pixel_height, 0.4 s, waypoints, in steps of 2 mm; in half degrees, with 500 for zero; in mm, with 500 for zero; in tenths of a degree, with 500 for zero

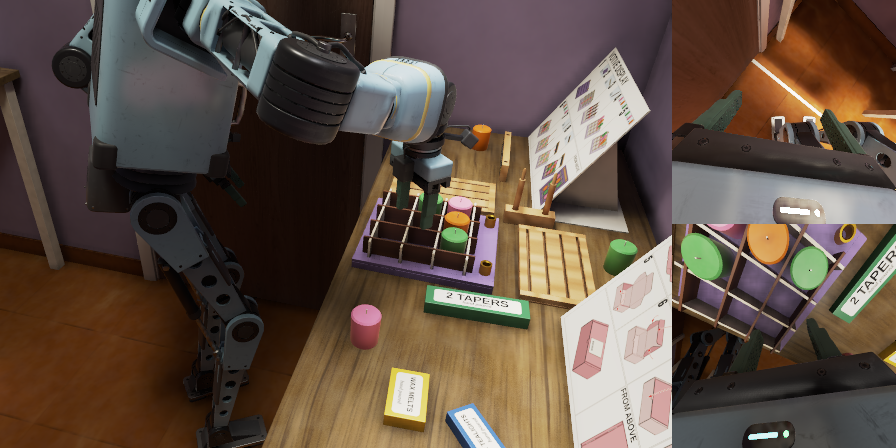R 156 533 853, 1 100 1, 49 1 -87, 61. L -240 810 1371, 54 84 4, 19 -7 -98, 110. Base. Camera 1447, 2 55 83, 100 -3 0

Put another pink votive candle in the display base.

R385257455499500500503 B500500500
